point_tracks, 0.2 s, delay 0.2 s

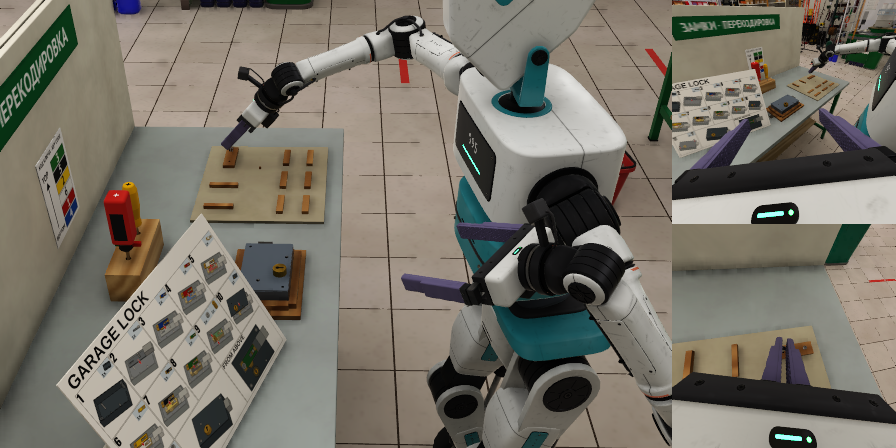R -268 -206 1925, -61 49 62, 32 -57 76, 8. L 156 48 1156, -64 -6 77, 67 -54 52, 128. Base. Camera 1043, 0 -81 -59
0: (253.8, 113.0, 1.850)
1: (225.5, 143.6, 1.914)
2: (230.2, 138.3, 1.935)
10: (502.9, 262.6, 1.064)
11: (466.8, 228.3, 1.194)
12: (408.1, 283.4, 1.118)
base: (0.000, 0.000, 0.000)

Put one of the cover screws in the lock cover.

0: (271.0, 112.6, 1.789)
1: (241.6, 144.4, 1.853)
2: (244.6, 140.3, 1.869)
10: (503.0, 262.6, 1.064)
11: (467.0, 228.4, 1.194)
12: (408.3, 283.5, 1.118)
